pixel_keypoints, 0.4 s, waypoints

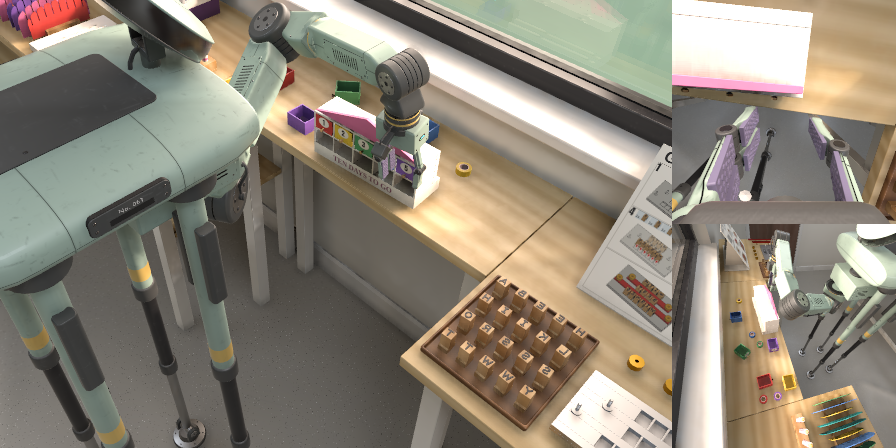R 129 -101 1286, 8 60 79, 80 43 -41, 57. Base. Camera 1862, 2 -70 -71

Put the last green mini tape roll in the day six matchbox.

R557301500533370488570371513 B500500500
